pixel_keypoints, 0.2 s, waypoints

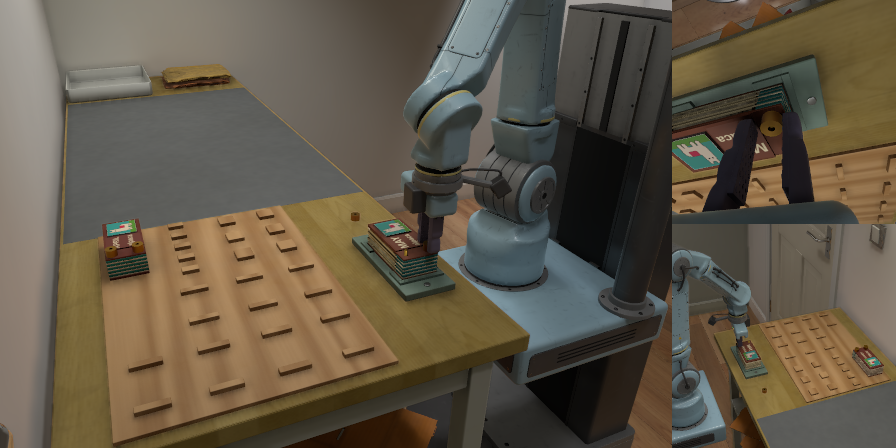R 141 27 829, 1 89 45, 30 43 -85, 22. Camera 1247, -1 -89 -45

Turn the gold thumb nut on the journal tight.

R603410503587518496607532509
